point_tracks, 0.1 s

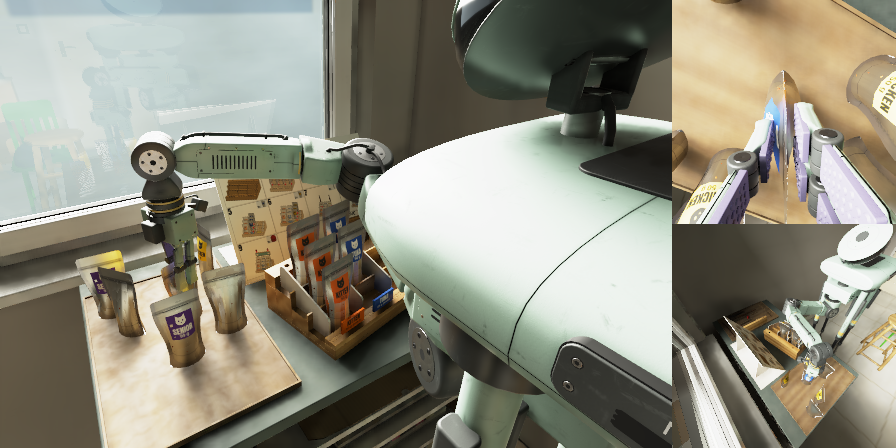R -303 102 804, 0 88 47, 86 25 -45, 14. Base. Camera 585, 0 -88 -48
0: (168.9, 221.0, 0.747)
1: (174.5, 272.4, 0.811)
2: (186.6, 277.7, 0.796)
base: (0.000, 0.000, 0.000)

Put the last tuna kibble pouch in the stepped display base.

0: (168.6, 219.0, 0.745)
1: (174.4, 270.8, 0.809)
2: (186.0, 275.9, 0.794)
